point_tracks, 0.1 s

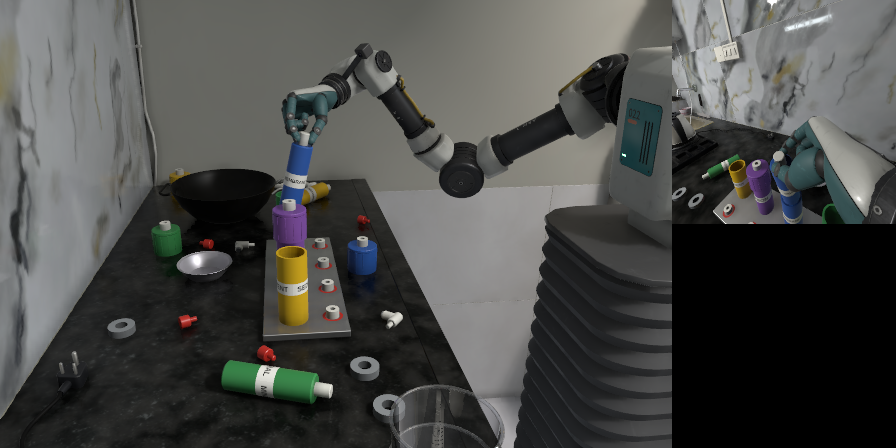R -59 -158 1014, 0 89 -46, -92 -18 -36, 3, tips 18 34 124, 16 60 125, 7 45 63, -10 43 56, -22 41 51. Base. Camera 503, 0 -93 -37
0: (304.3, 85.7, 1.070)
1: (308.7, 138.0, 1.019)
2: (296.9, 135.0, 1.010)
3: (0.018, 0.034, 0.124)
4: (0.016, 0.060, 0.125)
5: (0.007, 0.045, 0.063)
6: (-0.010, 0.043, 0.056)
7: (-0.022, 0.041, 0.051)
base: (0.000, 0.000, 0.000)

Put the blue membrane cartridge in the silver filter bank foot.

0: (299.2, 86.7, 1.068)
1: (304.9, 139.3, 1.017)
2: (294.5, 137.3, 1.011)
3: (0.021, 0.069, 0.106)
4: (0.023, 0.025, 0.106)
6: (-0.010, 0.042, 0.056)
7: (-0.021, 0.041, 0.051)
